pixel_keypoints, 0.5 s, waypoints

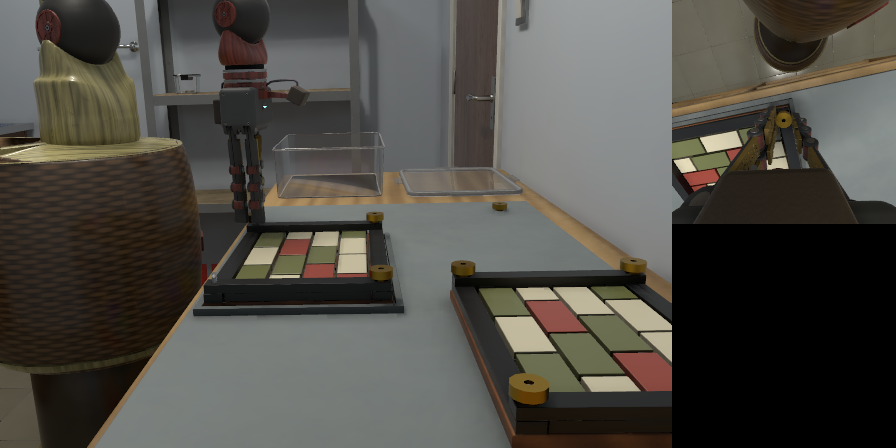R -126 -26 939, 3 97 24, 20 -24 95, 24. Camera 268, -3 -97 -24

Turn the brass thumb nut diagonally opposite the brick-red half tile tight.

R411356500410481492423468507
